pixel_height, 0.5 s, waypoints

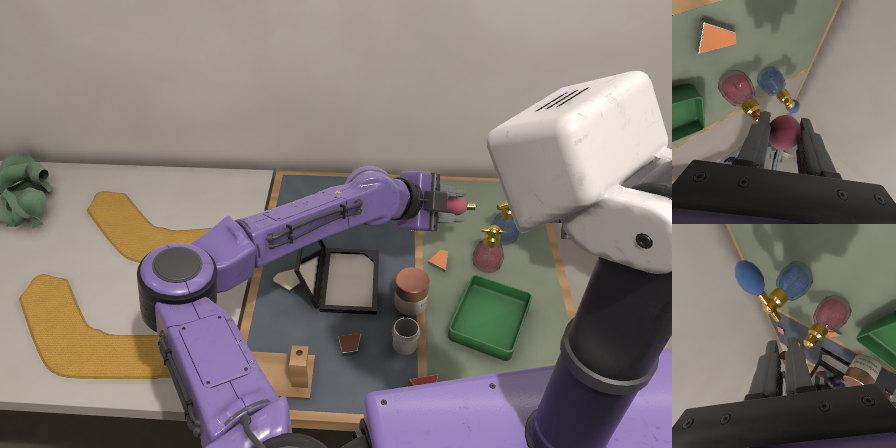R 336 730 798, -53 57 63, -7 71 -70, 11. L 197 732 814, 73 51 45, 7 -71 71, 33. Base. Camera 876, -1 69 73, 100 1 0

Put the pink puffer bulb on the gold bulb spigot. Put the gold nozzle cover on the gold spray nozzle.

R527228104500501500489 L453223101500501501468 B500500500
